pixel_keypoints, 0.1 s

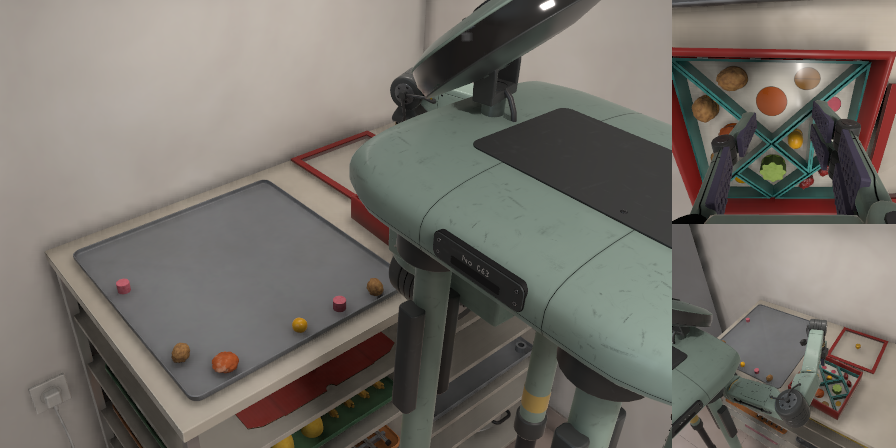R 152 -61 1493, 1 83 56, -58 -45 68, 57. Base. Camera 868, -1 -83 -55

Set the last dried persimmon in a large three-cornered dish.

R554398470561488468543460473 B500500500
